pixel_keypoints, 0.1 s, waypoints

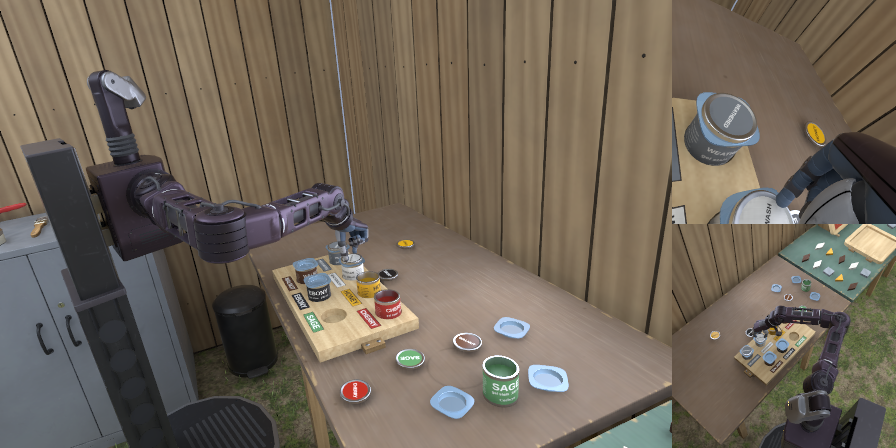R 36 72 1096, 12 92 36, 49 -37 79, 19, tips 13 17 104, 13 61 105, 5 36 62, -8 34 55, -18 33 50. Base. Camera 1374, -12 -92 -36

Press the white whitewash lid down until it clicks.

R508480503510553501518541506t500500500i500501500m500500500r500500500l500500501 B500501500
